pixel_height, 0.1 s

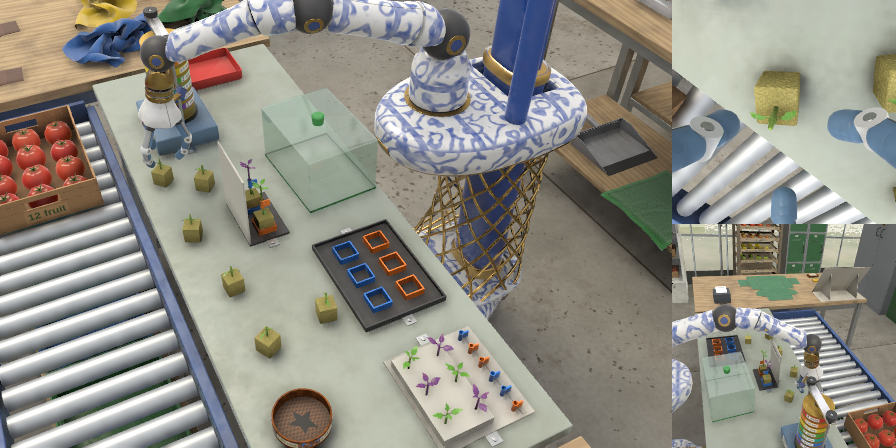R -400 1010 1268, -14 99 -6, 62 4 -78, 62, tips 0 -39 146, 34 20 147, -34 19 147. Base. Camera 1105, 0 70 72, 100 0 0

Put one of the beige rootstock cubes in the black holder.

R159155083500500500501t500500500i500500500m500500500 B500500500
